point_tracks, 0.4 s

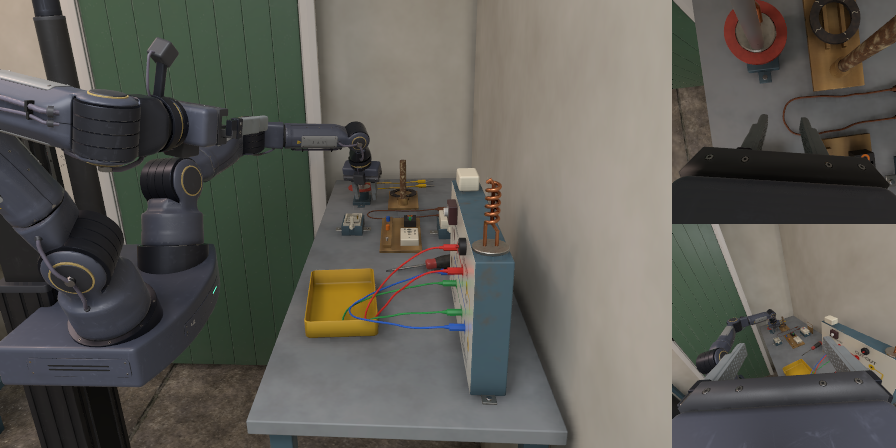R -161 -155 818, 41 -22 88, 90 22 -37, 110. L 95 -92 1783, 16 73 66, 95 7 -31, 46. Base. Camera 625, -5 -93 -36
0: (168.7, 121.5, 0.712)
1: (188.1, 110.0, 0.842)
2: (262.6, 123.0, 0.794)
10: (360.1, 163.8, 1.703)
11: (375.2, 194.7, 1.773)
12: (355.2, 193.6, 1.793)
base: (0.000, 0.000, 0.000)

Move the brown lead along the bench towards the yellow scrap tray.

0: (168.6, 121.6, 0.712)
1: (188.1, 110.0, 0.842)
2: (262.5, 123.0, 0.794)
10: (360.4, 166.6, 1.705)
11: (374.2, 197.3, 1.776)
12: (356.7, 196.3, 1.794)
